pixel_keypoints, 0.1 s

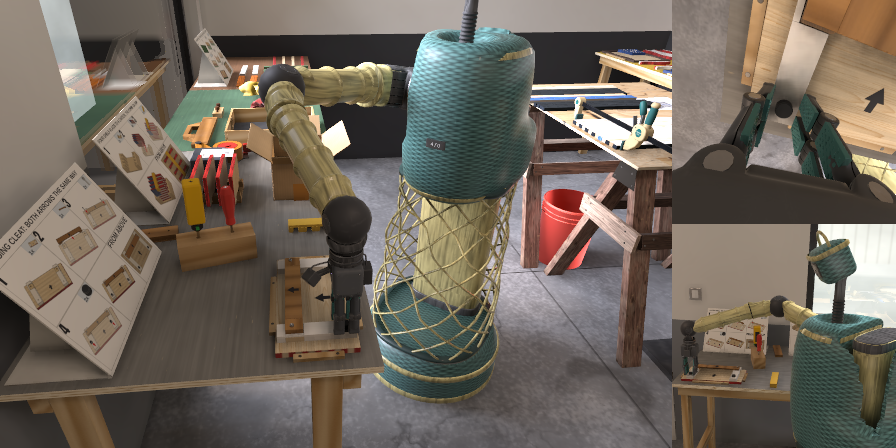R 19 191 942, 0 86 51, -11 -51 86, 33. Base. Camera 695, 0 -86 -51

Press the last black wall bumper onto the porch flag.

R509567500510653497507624503 B500500500
